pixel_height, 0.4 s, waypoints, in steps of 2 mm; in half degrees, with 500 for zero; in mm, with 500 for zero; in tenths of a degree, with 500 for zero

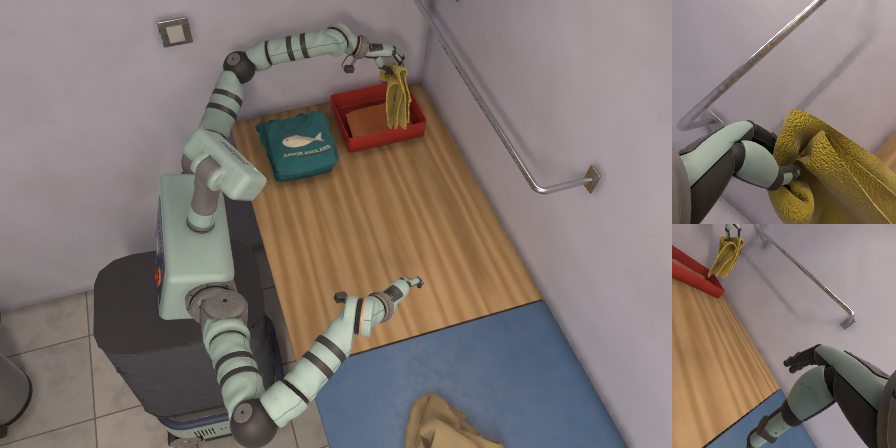R 147 1222 649, 26 94 23, 70 -34 63, 81, tips 12 -10 103, 18 89 104, 3 89 106. L 166 1160 1357, 46 89 -1, -88 46 -14, 9, tips 15 -31 104, 18 -52 105, 3 -53 105. Base. Camera 2265, 0 82 57, 100 0 0

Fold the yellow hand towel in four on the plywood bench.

R401297521499499500500t500501501i500499500m500500500 L391082553504499506491t500478490i500513495m501508497 B500500500
